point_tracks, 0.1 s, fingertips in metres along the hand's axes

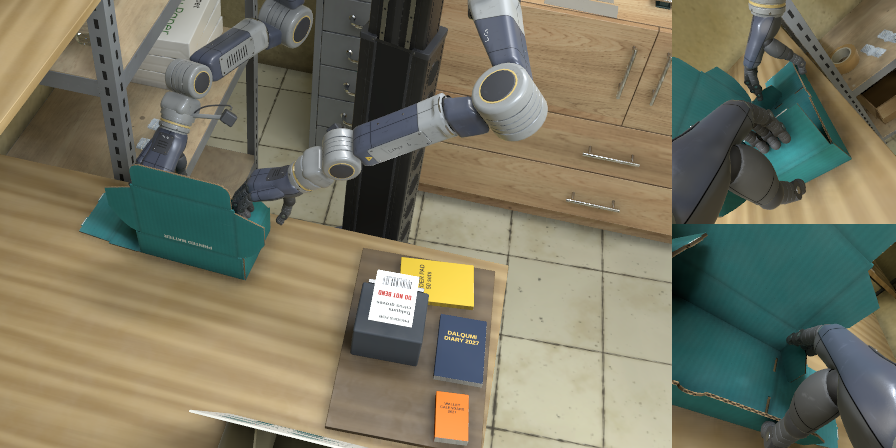R -324 -47 1721, -8 75 65, -40 58 -71, 96, tips 11 -1 121, 22 113 121, -4 122 122, -14 115 119, -31 112 97. L -133 -20 1652, -18 68 71, 95 30 -4, 45, tips 15 -16 125, 21 -75 125, 4 -76 126, -13 -79 122, -28 -80 109. Base. Camera 2174, 6 -67 -74
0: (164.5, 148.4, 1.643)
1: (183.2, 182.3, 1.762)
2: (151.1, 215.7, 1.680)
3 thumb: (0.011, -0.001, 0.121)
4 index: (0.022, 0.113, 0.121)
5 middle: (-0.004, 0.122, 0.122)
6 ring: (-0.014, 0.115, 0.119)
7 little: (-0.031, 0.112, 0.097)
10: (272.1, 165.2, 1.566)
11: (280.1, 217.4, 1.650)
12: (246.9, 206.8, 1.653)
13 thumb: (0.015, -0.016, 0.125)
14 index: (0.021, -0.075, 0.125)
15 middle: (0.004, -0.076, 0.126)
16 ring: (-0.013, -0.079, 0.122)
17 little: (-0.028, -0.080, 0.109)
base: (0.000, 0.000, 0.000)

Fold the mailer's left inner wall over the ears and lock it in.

0: (164.5, 151.2, 1.646)
1: (183.5, 184.3, 1.764)
2: (153.8, 216.9, 1.689)
3 thumb: (0.011, 0.000, 0.121)
4 index: (0.022, 0.114, 0.121)
5 middle: (-0.004, 0.110, 0.126)
6 ring: (-0.013, 0.116, 0.118)
7 little: (-0.031, 0.111, 0.097)
10: (269.7, 174.0, 1.582)
11: (272.5, 224.8, 1.668)
12: (239.4, 211.3, 1.668)
14 index: (0.021, -0.078, 0.125)
15 middle: (0.005, -0.078, 0.126)
16 ring: (-0.013, -0.078, 0.122)
